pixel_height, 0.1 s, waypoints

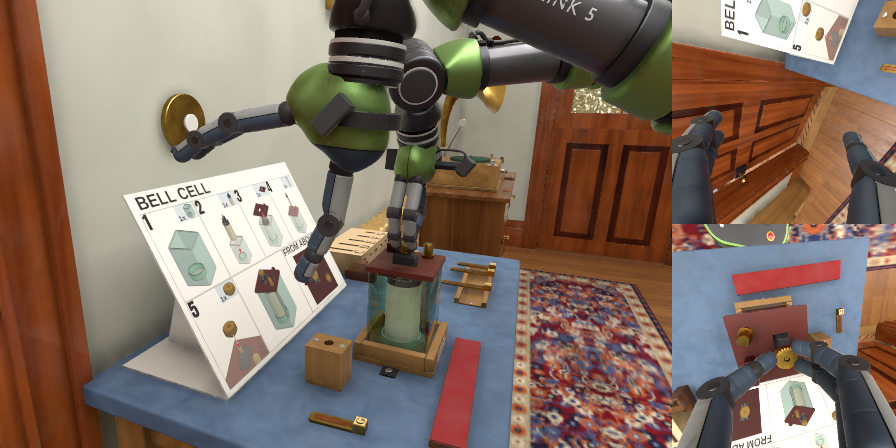R 110 188 622, -8 98 -16, -42 -18 -89, 16, tips 0 -16 144, 12 16 145, -12 18 146. L -75 87 379, -69 71 16, 69 71 -16, 126, tips 0 75 145, 12 -74 147, -12 -74 147. Base. Camera 378, 0 26 97, 100 -1 0

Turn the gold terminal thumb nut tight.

R408238190500573499486t500516493i500489496m500485495 L250207291500500500500 B500500500
